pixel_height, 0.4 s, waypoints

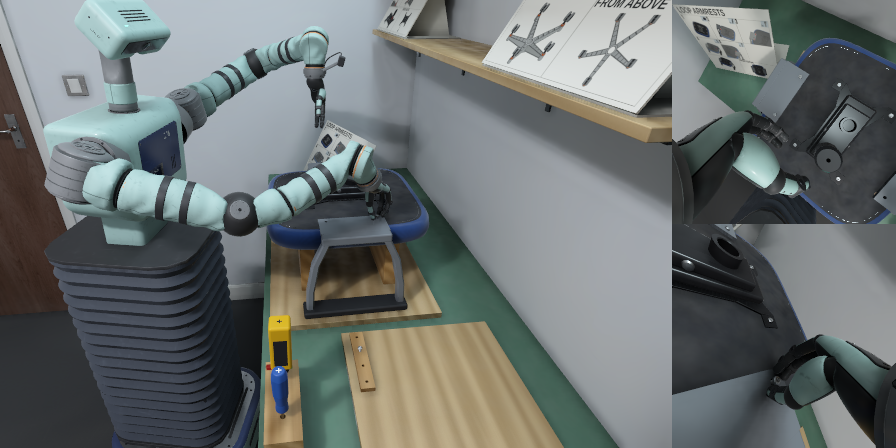R 108 503 966, 0 100 0, 73 0 68, 16, tips 13 25 104, 20 54 105, 6 54 105. L -48 314 1200, -1 74 -68, -1 -68 -74, 52, tips 12 -7 104, 18 -72 105, 3 -71 105. Base. Camera 767, 0 48 88, 100 0 0

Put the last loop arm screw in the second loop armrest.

R377212266500500500505t500497501i500502500m500502501 L318118452500500500499t500500500i500500500 B500500500
